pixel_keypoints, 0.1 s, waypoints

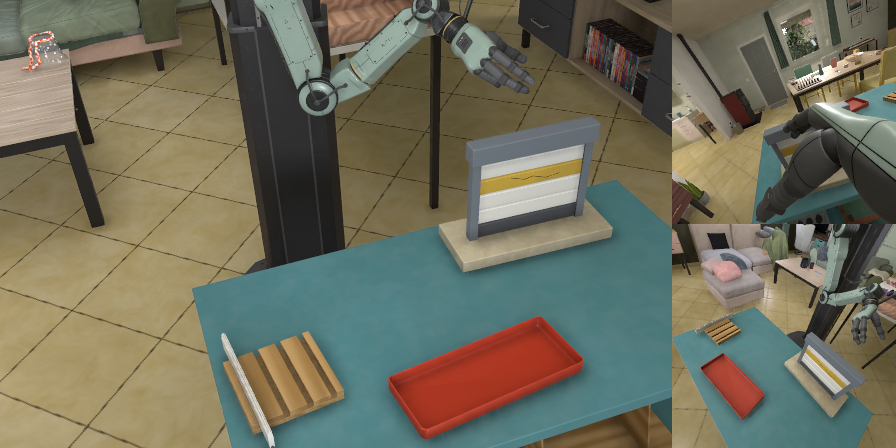R 413 -339 1688, 88 45 17, -13 57 -81, 115, tips 19 -13 147, 30 125 149, 8 126 150, -13 48 81. Camera 1900, -7 -79 -61

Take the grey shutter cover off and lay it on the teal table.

R639230499t500502501i500496500m500498500r500500499
